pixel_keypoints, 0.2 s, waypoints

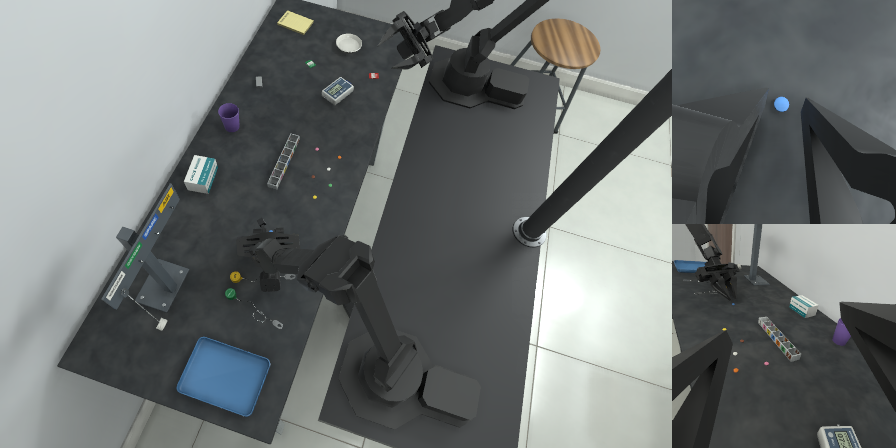R 139 -451 1176, -78 57 -25, -56 -82 -12, 66. L -173 22 1156, -9 -27 96, 100 -5 8, 22. Camera 1073, 6 -45 -89

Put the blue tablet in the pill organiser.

R583217500559268500542227500 L432534513442511512426513512
